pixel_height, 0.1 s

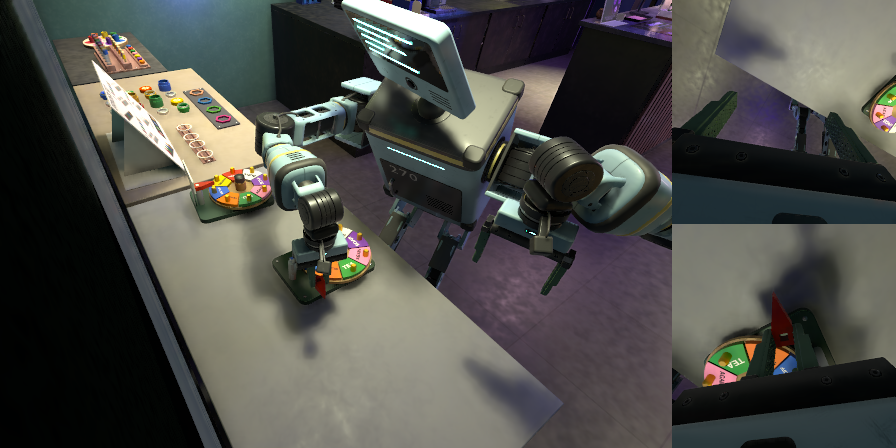R -9 660 567, 0 100 0, -94 0 -33, 23. L 330 475 442, 0 100 0, -80 0 60, 110. Base. Camera 740, 3 65 76, 100 -5 0

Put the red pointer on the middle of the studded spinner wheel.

R315275085500481500489 L510269265
